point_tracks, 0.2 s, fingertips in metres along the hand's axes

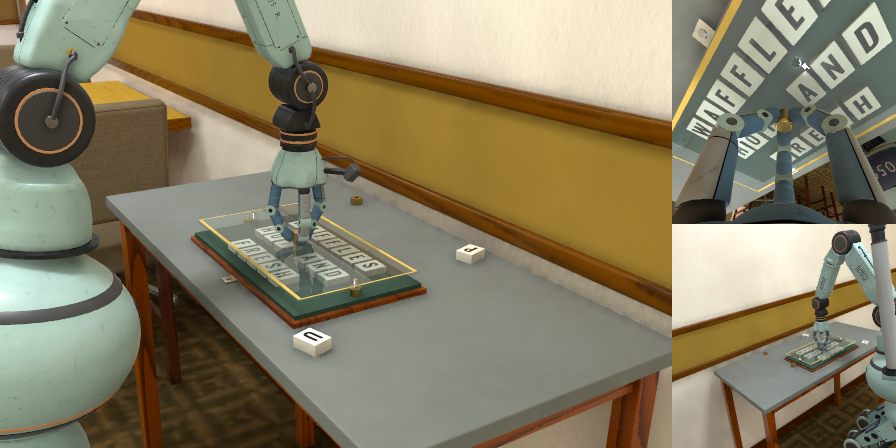R -60 17 1256, -1 94 35, -72 24 -65, 13, tips 0 -13 146, 12 7 146, -14 8 146. Base. Camera 498, 0 -94 -34
0: (298.0, 163.8, 1.213)
1: (306.2, 230.9, 1.267)
2: (291.3, 235.8, 1.245)
3 thumb: (0.000, -0.013, 0.146)
4 index: (0.012, 0.007, 0.146)
5 middle: (-0.014, 0.008, 0.146)
base: (0.000, 0.000, 0.000)

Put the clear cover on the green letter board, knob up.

0: (298.0, 163.0, 1.213)
1: (310.4, 228.8, 1.272)
2: (287.0, 236.5, 1.238)
3 thumb: (-0.001, 0.017, 0.126)
4 index: (-0.024, -0.014, 0.110)
5 middle: (0.023, -0.014, 0.111)
